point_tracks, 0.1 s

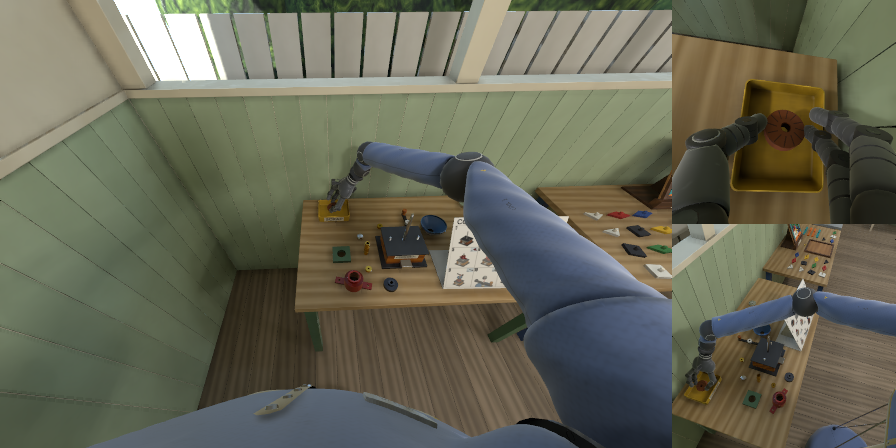R -20 -102 1155, -50 54 67, -6 -80 60, 52, tips 0 -34 178, 15 43 178, -15 38 187. Base. Camera 1614, 0 -67 -74
0: (343.4, 188.2, 1.075)
1: (331.5, 208.6, 1.134)
2: (330.8, 198.2, 1.177)
3: (0.000, -0.034, 0.178)
4: (0.015, 0.043, 0.178)
5: (-0.015, 0.038, 0.187)
base: (0.000, 0.000, 0.000)

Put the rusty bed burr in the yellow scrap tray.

0: (343.3, 191.3, 1.088)
1: (331.5, 210.1, 1.153)
2: (331.0, 201.8, 1.187)
3: (0.000, -0.025, 0.176)
5: (-0.015, 0.022, 0.185)
